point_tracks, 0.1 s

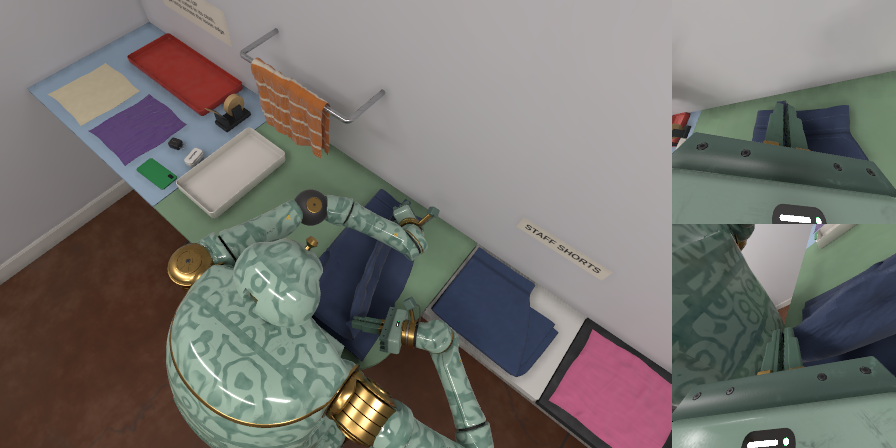R 55 256 1039, -94 -11 33, 34 -52 78, 4. L 223 -55 1258, 10 -52 85, 52 76 40, 5. Base. Camera 1129, -1 -51 -86
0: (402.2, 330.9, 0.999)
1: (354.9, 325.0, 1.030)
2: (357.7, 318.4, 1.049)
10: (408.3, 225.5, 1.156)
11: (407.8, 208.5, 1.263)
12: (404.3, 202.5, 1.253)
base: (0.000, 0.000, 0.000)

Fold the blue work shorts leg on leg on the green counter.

0: (402.8, 332.6, 1.001)
1: (355.8, 326.0, 1.033)
2: (358.1, 320.2, 1.049)
10: (408.3, 225.4, 1.157)
11: (407.3, 207.8, 1.263)
12: (404.5, 202.8, 1.255)
